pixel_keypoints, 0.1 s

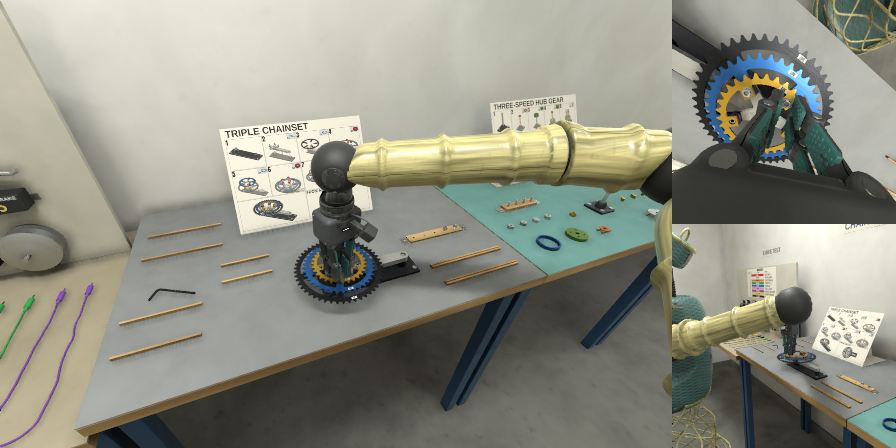R 2 91 628, 1 81 59, -81 36 -47, 14. Base. Camera 1383, 0 -81 -59

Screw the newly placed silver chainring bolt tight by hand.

R499496494502557502495572489
